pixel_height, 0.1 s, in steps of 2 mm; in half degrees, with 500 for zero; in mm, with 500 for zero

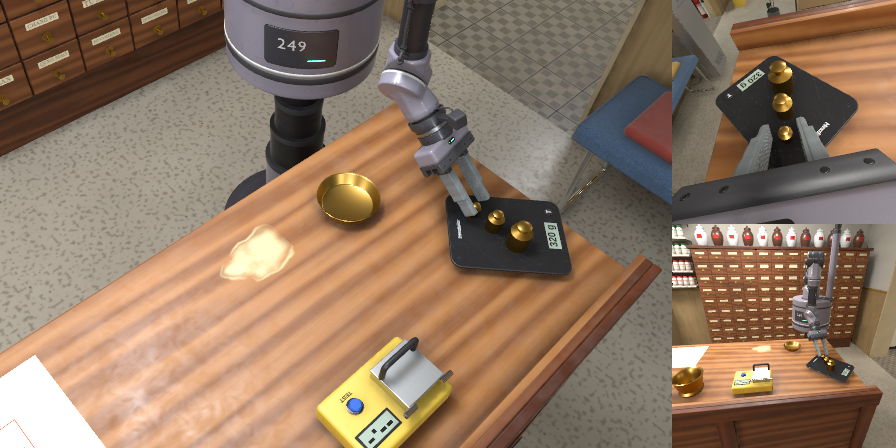R 334 925 792, 58 68 -44, -60 0 -80, 37. Camera 1835, 7 79 61, 100 -8 0

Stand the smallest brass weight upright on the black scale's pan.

R468185469500500500509
